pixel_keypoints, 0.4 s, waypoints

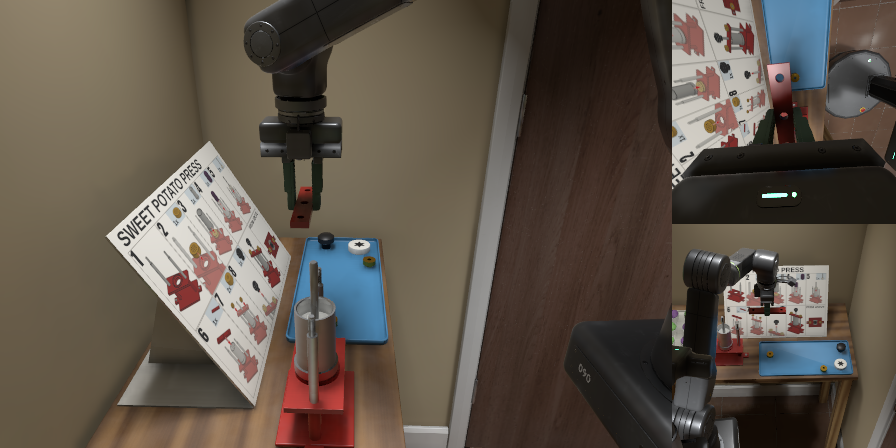R -47 -35 677, 0 90 43, 100 2 -4, 25. Base. Camera 498, 0 -91 -43

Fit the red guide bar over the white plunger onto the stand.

R446350211435506235469506235 B500500500
